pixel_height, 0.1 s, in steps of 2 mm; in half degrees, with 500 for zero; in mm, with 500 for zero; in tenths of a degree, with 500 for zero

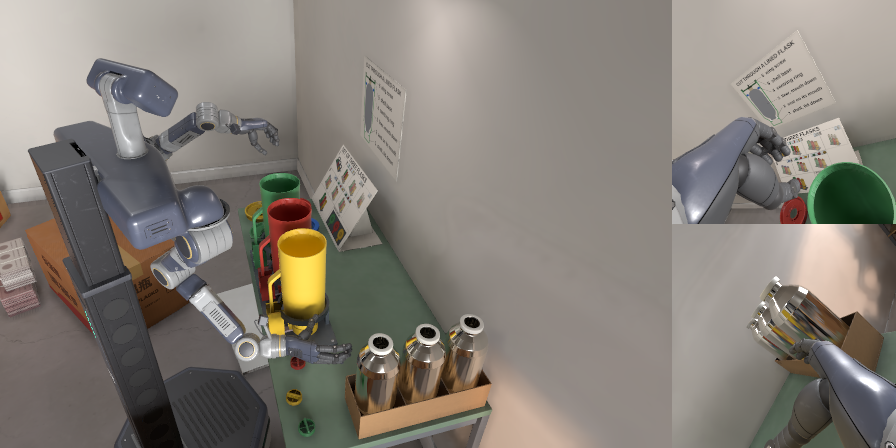R 8 987 894, 76 0 64, 64 -1 -76, 96, tips 15 -25 116, 21 119 116, 4 119 117, -13 120 114, -28 116 93. L -212 680 1428, 39 90 18, -71 42 -56, 33, tips 15 -23 124, 21 -71 125, 4 -71 125, -13 -72 122, -27 -73 109. Base. Camera 1779, 1 57 82, 100 -2 0

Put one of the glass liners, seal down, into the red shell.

R331334396500502500500t500500500i499500500m500500500l500501499 L269146550500500500501t500500500i500500500m500500500r500500500l499500500 B500500500
